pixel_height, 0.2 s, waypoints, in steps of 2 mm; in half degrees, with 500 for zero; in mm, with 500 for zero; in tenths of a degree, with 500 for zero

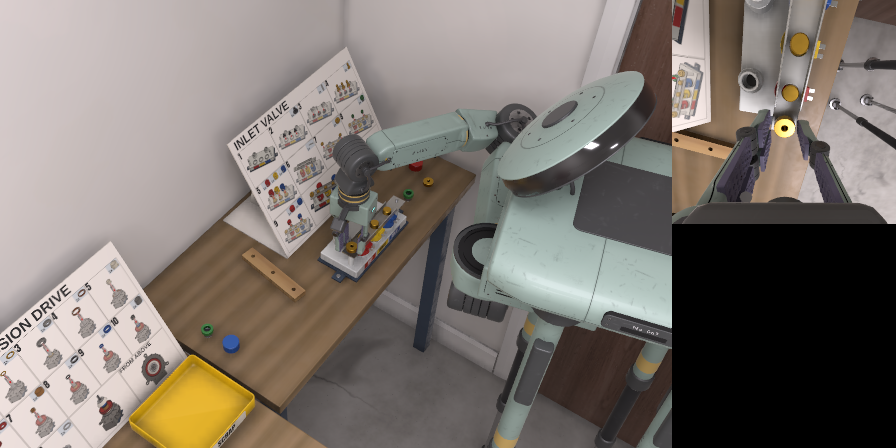R 56 1317 1120, 0 100 0, 90 0 -43, 31. Base. Camera 2178, 1 75 66, 100 -2 0

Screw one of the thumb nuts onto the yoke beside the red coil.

R351241431500386500500 B500500500
